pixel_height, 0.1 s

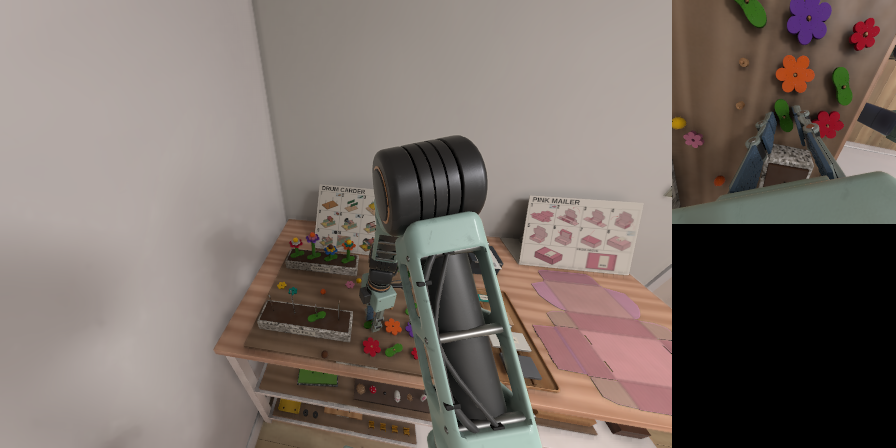R 119 675 411, 0 100 0, 33 0 -94, 31. Base. Camera 720, 0 58 82, 100 0 0

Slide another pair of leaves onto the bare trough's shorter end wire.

R372319045500500500482
